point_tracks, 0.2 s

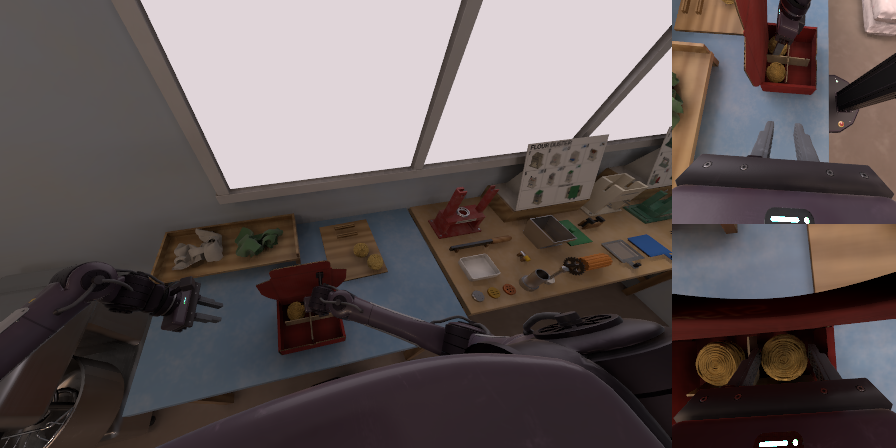R -53 292 827, -6 37 93, 98 -15 13, 67. L -333 246 624, 49 48 73, 19 76 -63, 28. Base. Head -16 50. Camera 862, 0 -64 -77
0: (320.8, 300.5, 0.715)
1: (309.0, 304.5, 0.821)
2: (332.3, 299.9, 0.832)
10: (171.5, 301.7, 0.536)
11: (214.1, 320.3, 0.609)
12: (216.6, 303.0, 0.639)
base: (0.000, 0.000, 0.000)
head: (-0.278, 0.874)

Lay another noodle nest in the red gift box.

0: (320.7, 301.2, 0.719)
1: (308.4, 305.3, 0.824)
2: (332.7, 300.5, 0.836)
10: (171.6, 301.8, 0.536)
11: (214.2, 320.4, 0.608)
12: (216.7, 303.1, 0.639)
